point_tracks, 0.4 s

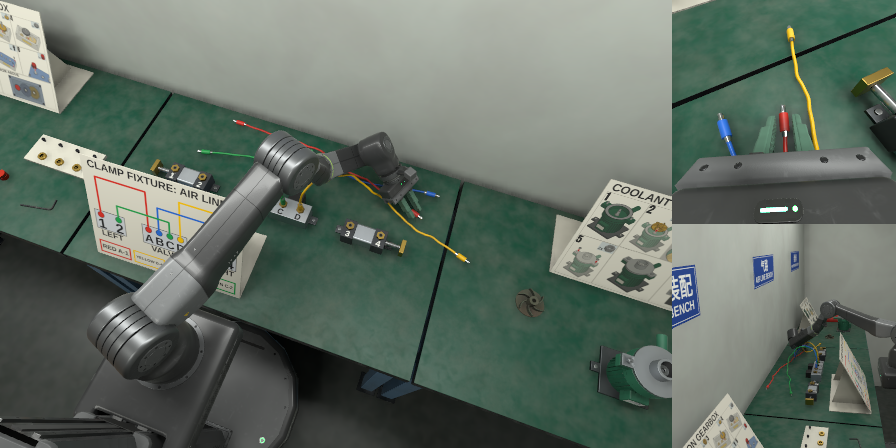R 227 -39 1217, 52 73 43, -66 67 -34, 22. Base. Camera 1088, 3 -43 -90
0: (393.7, 177.7, 1.165)
1: (416.9, 205.1, 1.224)
2: (408.4, 214.5, 1.210)
base: (0.000, 0.000, 0.000)

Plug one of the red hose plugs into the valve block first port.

0: (393.8, 176.0, 1.158)
1: (414.9, 206.0, 1.213)
2: (410.8, 210.6, 1.206)
